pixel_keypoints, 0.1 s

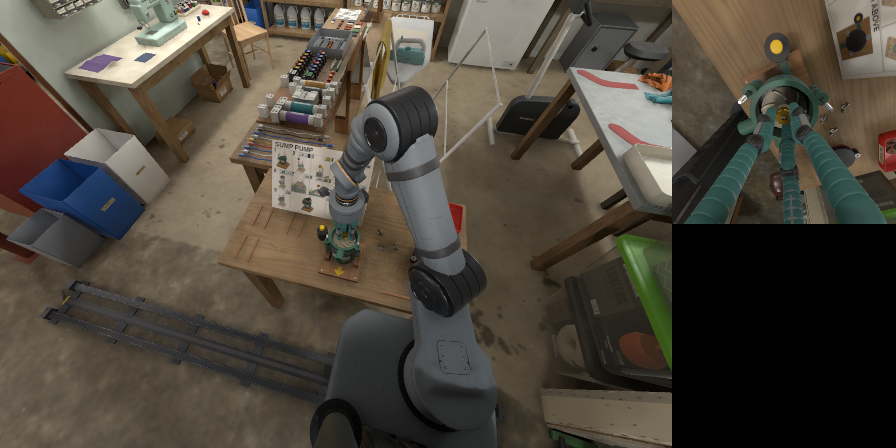R 30 35 848, 0 55 84, -6 -84 55, 24. Base. Head 15 57. Camera 915, 0 -54 -84

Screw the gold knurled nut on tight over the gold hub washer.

R509482497506517505509510489 B500500500
